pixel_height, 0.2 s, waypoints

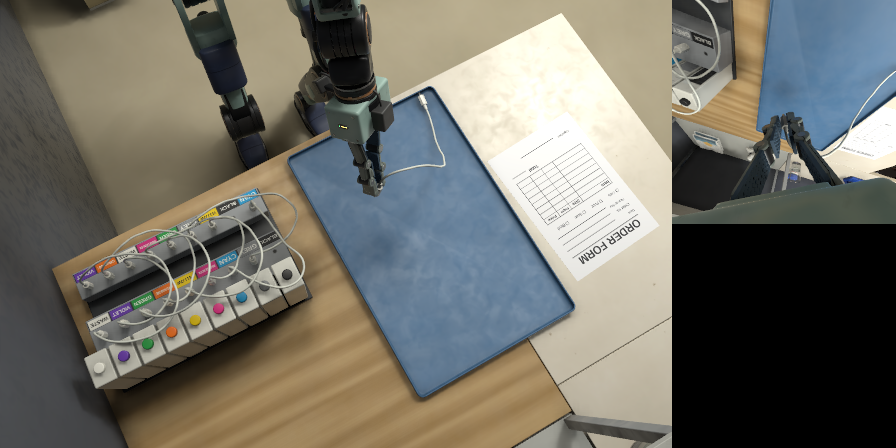R 67 967 341, 19 87 -46, 52 31 80, 12. Base. Camera 1160, 0 96 26, 100 0 0

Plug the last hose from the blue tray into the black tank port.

R354186182508515493488 B500500500
